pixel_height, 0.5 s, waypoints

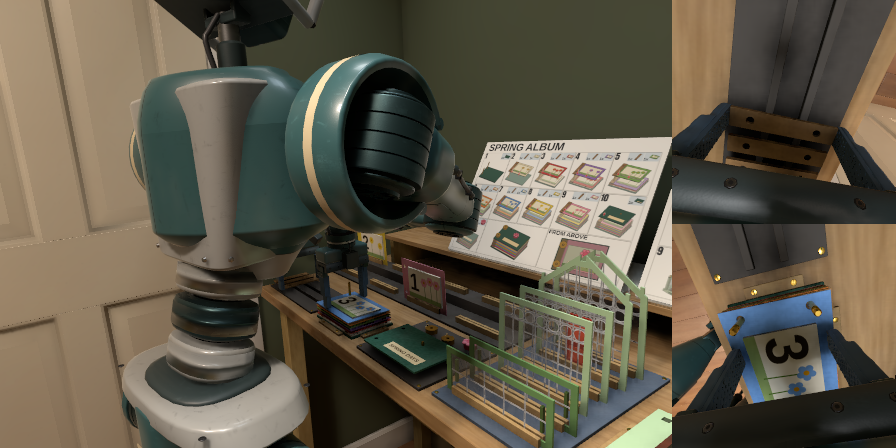R -5 363 938, 1 100 1, 86 -1 51, 86. L -128 389 1152, 0 100 0, -86 0 -50, 105. Base. Camera 409, -2 20 98, 100 7 0

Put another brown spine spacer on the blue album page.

R358277099504493495508 L299275032500500500485 B500500500
